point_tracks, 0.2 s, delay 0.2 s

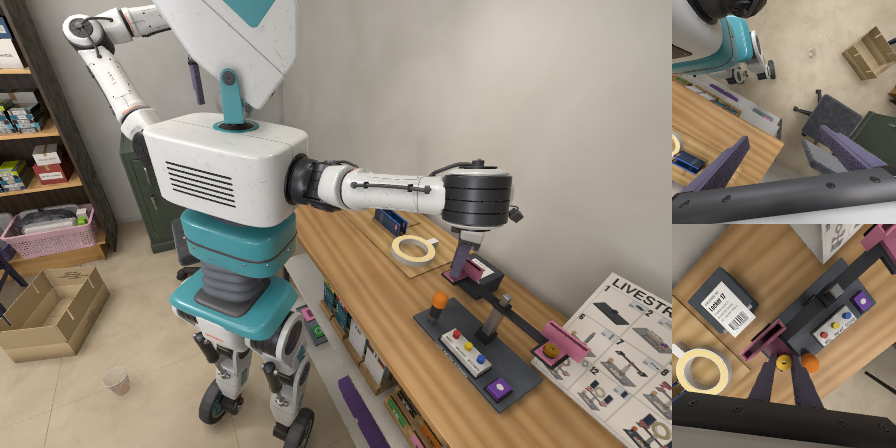R 331 125 829, -6 83 56, -38 50 -78, 26. L -391 -398 990, -6 83 56, -93 -25 27, 128. Base. Camera 720, 6 -83 -56
0: (467.8, 233.0, 0.761)
1: (455.1, 263.0, 0.847)
2: (454.0, 273.3, 0.811)
10: (210.7, 61.6, 0.923)
11: (198.9, 99.4, 1.010)
12: (235.6, 105.9, 0.970)
base: (0.000, 0.000, 0.000)

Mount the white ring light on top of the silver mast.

0: (468.0, 233.1, 0.761)
1: (461.0, 266.6, 0.834)
2: (448.4, 269.7, 0.821)
10: (210.7, 61.6, 0.923)
11: (198.9, 99.4, 1.010)
12: (235.6, 105.8, 0.970)
